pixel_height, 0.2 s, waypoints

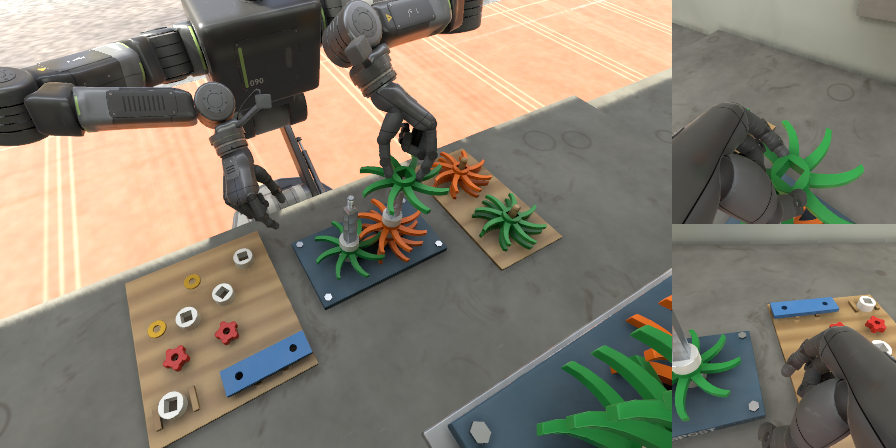R -125 518 420, 50 87 -4, -9 0 -100, 33, tips 15 14 124, 15 80 125, 6 43 74, -10 40 66, -22 39 60. L 109 394 401, -7 87 -50, -99 0 14, 21, tips 15 -22 124, 16 -71 125, 7 -45 63, -10 -42 56, -22 -42 51. Base. Camera 626, -1 80 60, 100 1 0

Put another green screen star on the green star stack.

R257224084500483500501t500500500i499501500m499500499r500500500l500500500 L375177230500500500485t502480495i502519495m500500501r500500500l501500501 B500500500
